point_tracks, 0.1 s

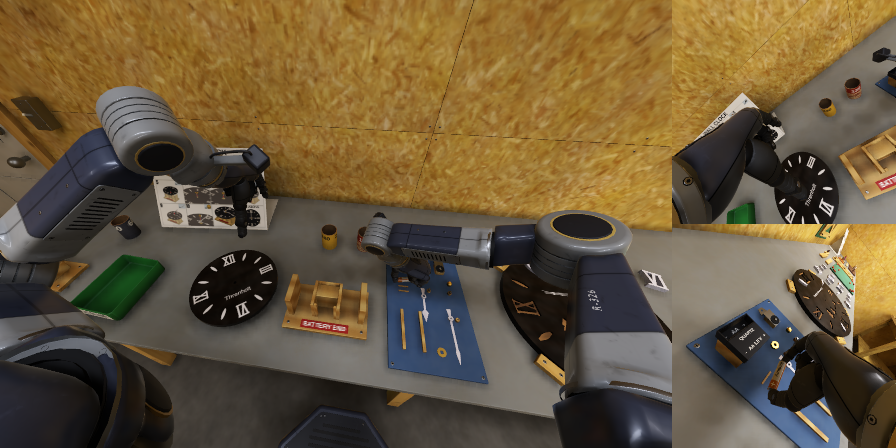R 207 159 654, 0 71 70, 100 -5 5, 30, tips 16 15 125, 16 74 125, 6 45 63, -10 42 56, -22 42 51. L -168 -27 463, 1 71 70, -14 70 -70, 72, tips 15 12 123, 15 -105 124, 6 -44 75, -10 -40 66, -21 -39 60. Base. Camera 634, 0 -71 -70
0: (416.4, 252.0, 0.569)
1: (397.5, 278.0, 0.652)
2: (414.2, 276.9, 0.655)
3: (0.016, 0.015, 0.125)
4: (0.016, 0.074, 0.125)
5: (0.006, 0.045, 0.063)
6: (-0.010, 0.042, 0.056)
7: (-0.022, 0.042, 0.051)
10: (235.1, 156.5, 0.379)
11: (244.1, 225.5, 0.431)
12: (261.9, 196.2, 0.496)
13: (0.015, 0.012, 0.123)
14: (0.015, -0.105, 0.124)
15: (0.006, -0.044, 0.075)
16: (-0.010, -0.040, 0.066)
17: (-0.021, -0.039, 0.060)
base: (0.000, 0.000, 0.000)

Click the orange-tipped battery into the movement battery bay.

0: (417.0, 249.2, 0.567)
1: (400.9, 276.3, 0.649)
2: (411.8, 273.9, 0.654)
3: (0.017, 0.031, 0.122)
4: (0.017, 0.060, 0.122)
6: (-0.010, 0.042, 0.057)
10: (235.2, 156.4, 0.379)
11: (244.3, 225.3, 0.431)
12: (262.0, 196.2, 0.495)
14: (0.015, -0.106, 0.124)
16: (-0.010, -0.040, 0.067)
17: (-0.022, -0.039, 0.060)
